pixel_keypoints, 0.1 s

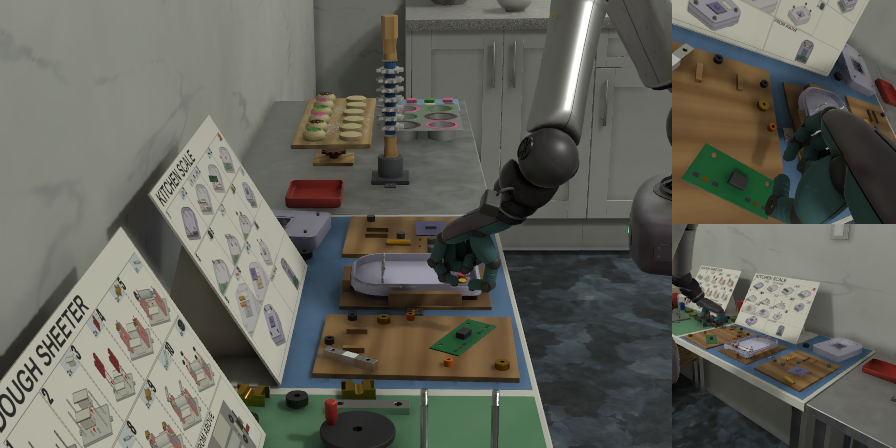R 180 94 1468, 3 94 33, -80 -18 58, 7, tips 18 31 105, 18 62 106, 6 43 72, -10 40 64, -22 39 59. Base. Camera 641, -2 -94 -33

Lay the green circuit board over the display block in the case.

R627500493636625492616618493t500497501i499504502m500500502r500500501l500500501 B500500500
